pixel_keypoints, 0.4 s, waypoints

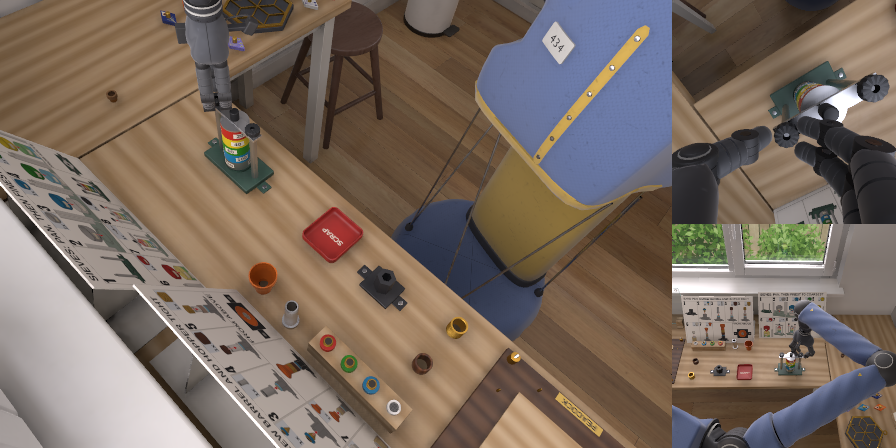R -231 -254 947, -10 50 86, 21 85 -47, 25, tips 0 -25 177, 15 23 178, -15 23 178. Base. Camera 1621, 11 -51 -85

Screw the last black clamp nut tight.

R371226499371295492387310506t500500500i500500500m500500500 B500501500
